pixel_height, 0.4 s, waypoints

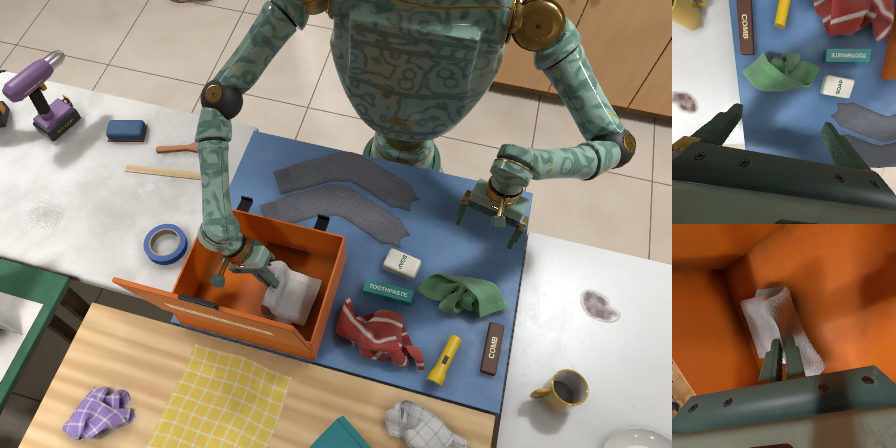R -180 1310 551, 47 85 -24, -82 52 24, 7. L 305 1154 605, -9 98 -16, -87 0 49, 110. Base. Camera 1368, -2 88 48, 100 2 0

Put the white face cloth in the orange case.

R267283039496501491499 L484230214
